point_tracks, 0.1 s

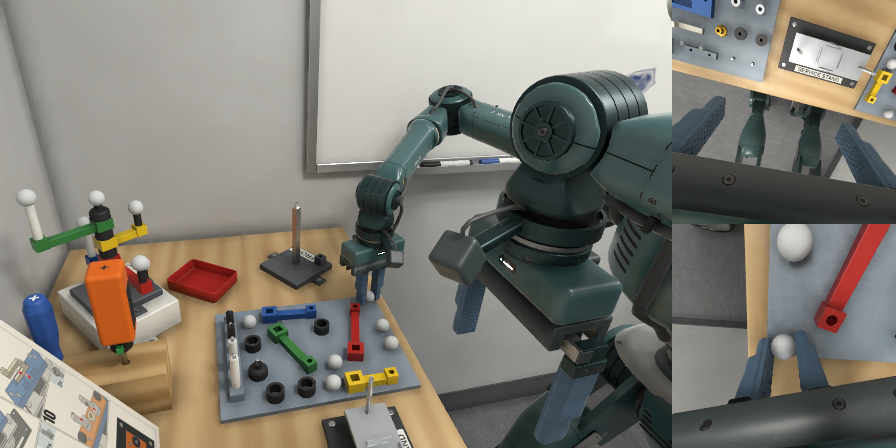R 61 134 878, -5 88 47, -85 22 -49, 22. L 141 120 389, -5 88 47, -29 -47 84, 110. Base. Camera 555, 5 -88 -47
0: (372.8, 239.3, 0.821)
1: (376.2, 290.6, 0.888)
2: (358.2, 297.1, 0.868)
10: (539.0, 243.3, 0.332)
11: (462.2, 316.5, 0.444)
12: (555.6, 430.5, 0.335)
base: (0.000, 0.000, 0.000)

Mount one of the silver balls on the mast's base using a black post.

0: (373.0, 237.6, 0.820)
1: (371.7, 290.8, 0.881)
2: (363.2, 293.8, 0.872)
